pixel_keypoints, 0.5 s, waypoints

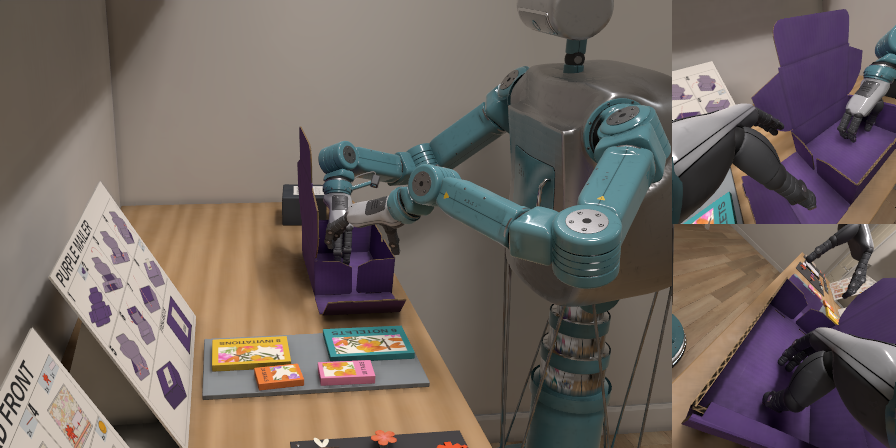R 15 73 1680, -2 95 33, -2 33 -95, 46, tips 16 15 125, 21 76 125, 4 77 125. L 52 37 1437, -5 65 75, 98 16 -7, 96, tips 15 12 123, 21 -106 124, 4 -107 126. Base. Camera 627, 2 -95 -32

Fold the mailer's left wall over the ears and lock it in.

R507475501506545504506563501t500500500i499503500m501501501 L535464490553555477497518492t500500500i500500501m500500500 B500500500
